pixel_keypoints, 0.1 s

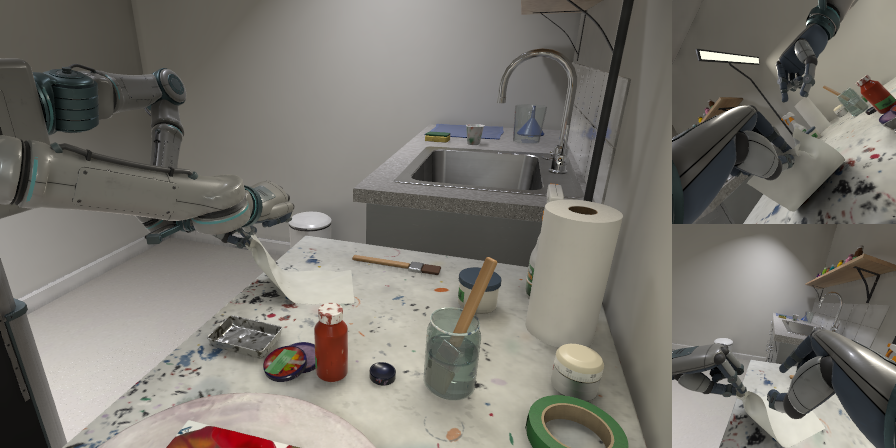R -139 -7 829, -14 51 85, 60 -64 48, 14, tips 15 23 122, 16 67 123, 6 37 87, -9 31 79, -19 32 71. L -179 38 923, 75 65 9, -63 67 39, 0, tips 13 -41 123, 19 -52 120, 7 -33 71, -8 -29 64, -17 -31 57. Camera 476, -2 -93 -37

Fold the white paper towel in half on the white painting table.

R425443509421505510431490506t501504499i500494499m500500498r500500498l501500499 L370469500410532502418520499t503485495i501509497m500500499r499499499l501500501
